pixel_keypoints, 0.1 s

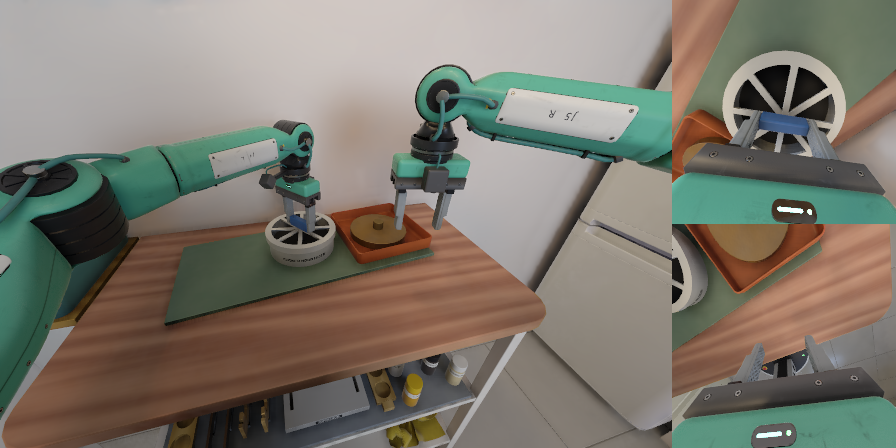R 150 -4 458, 0 86 51, 100 1 0, 60. L -92 -5 642, 1 85 53, -76 -34 56, 66. Base. Camera 419, 0 -85 -52

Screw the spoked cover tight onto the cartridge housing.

R593399501 L459432503461487513467509494 B500500500
